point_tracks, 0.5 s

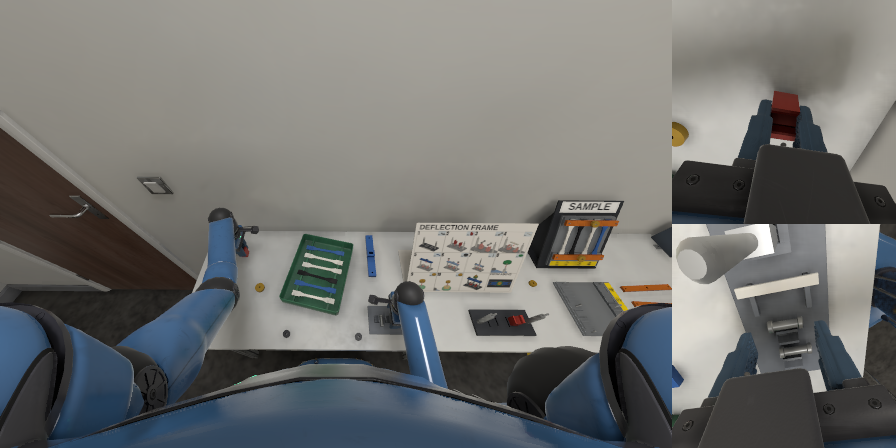R 203 328 808, 0 59 81, -1 81 -59, 60. L -393 112 957, 0 59 81, 1 -81 59, 26. Base. Head 0 54. Camera 896, 0 -59 -81
0: (399.5, 305.1, 0.711)
1: (390.3, 303.7, 0.832)
2: (393.4, 327.0, 0.785)
10: (231.5, 233.9, 0.860)
11: (243.4, 244.8, 0.971)
12: (240.8, 254.3, 0.944)
base: (0.000, 0.000, 0.000)
head: (0.001, 0.942)

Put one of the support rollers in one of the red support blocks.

0: (398.0, 308.3, 0.734)
1: (389.3, 306.5, 0.854)
2: (392.2, 329.3, 0.807)
10: (231.5, 233.9, 0.860)
11: (242.7, 247.4, 0.963)
12: (241.5, 251.5, 0.951)
